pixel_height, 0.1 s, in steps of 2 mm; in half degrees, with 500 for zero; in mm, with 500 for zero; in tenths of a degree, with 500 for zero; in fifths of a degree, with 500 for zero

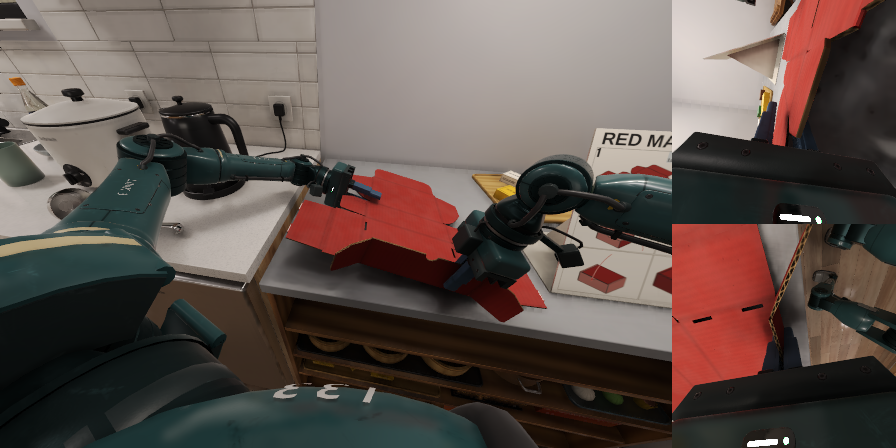R 207 336 241, -24 97 4, -17 -1 -98, 3. L 97 320 475, 92 23 -30, -23 97 4, 22. Base. Head 32 40. Camera 1265, 0 64 77, 100 0 0

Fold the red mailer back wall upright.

R450280465500500501498 L373199473500500500478
